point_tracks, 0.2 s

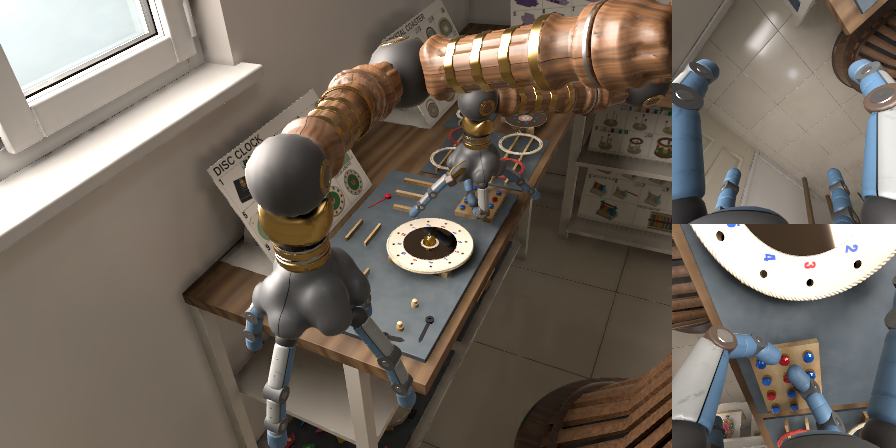R 332 -34 1403, 12 80 59, -8 -59 81, 17, tips 0 -19 163, 146 0 158, 0 18 163, -146 0 157. L -14 178 738, 11 80 59, 48 -56 67, 195, tips 0 110 179, 110 0 179, 0 -110 179, -110 0 179. Camera 867, -11 -80 -59
0: (474.9, 165.9, 1.332)
1: (475.9, 213.3, 1.388)
2: (471.7, 204.4, 1.418)
3: (0.000, -0.019, 0.163)
4: (0.146, 0.000, 0.158)
5: (0.000, 0.018, 0.163)
6: (-0.146, 0.000, 0.157)
10: (310.8, 295.4, 0.668)
11: (362.3, 308.2, 0.811)
12: (277.4, 433.8, 0.666)
13: (0.000, 0.110, 0.179)
14: (0.110, 0.000, 0.179)
15: (0.000, -0.110, 0.179)
16: (-0.110, 0.000, 0.179)

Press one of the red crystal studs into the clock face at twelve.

0: (474.9, 165.9, 1.332)
1: (475.3, 212.1, 1.392)
2: (472.1, 205.5, 1.414)
3: (0.000, -0.014, 0.163)
5: (0.000, 0.013, 0.163)
10: (310.7, 295.5, 0.668)
11: (362.1, 308.3, 0.811)
12: (277.2, 433.8, 0.666)
